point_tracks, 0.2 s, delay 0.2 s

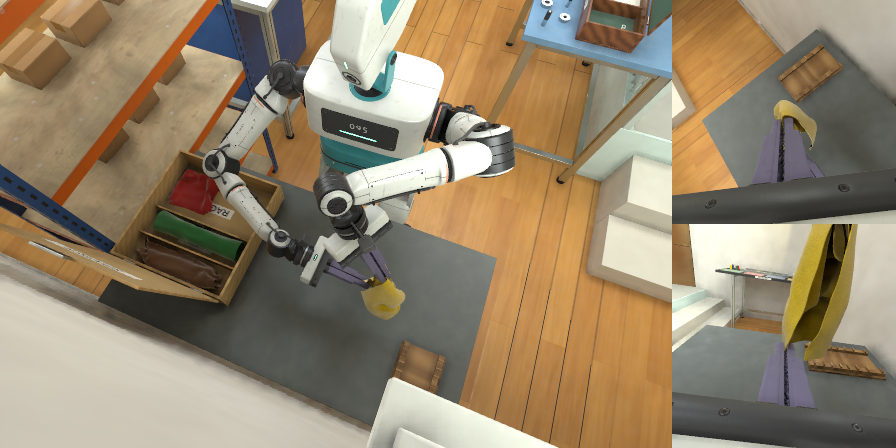R 80 160 1071, 91 41 -1, -39 85 -36, 2. L 101 109 861, 41 62 67, -77 63 -11, 3. Base. Camera 1983, -2 -41 -91
0: (324.3, 263.5, 1.072)
1: (366.1, 278.3, 1.075)
2: (363.2, 285.6, 1.067)
10: (361.0, 240.5, 0.780)
11: (377.3, 276.5, 0.859)
12: (385.3, 269.6, 0.862)
base: (0.000, 0.000, 0.000)

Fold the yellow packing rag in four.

0: (324.1, 263.8, 1.076)
1: (365.6, 278.9, 1.078)
2: (363.0, 285.5, 1.071)
10: (361.2, 240.4, 0.780)
11: (377.1, 276.8, 0.859)
12: (385.8, 269.3, 0.862)
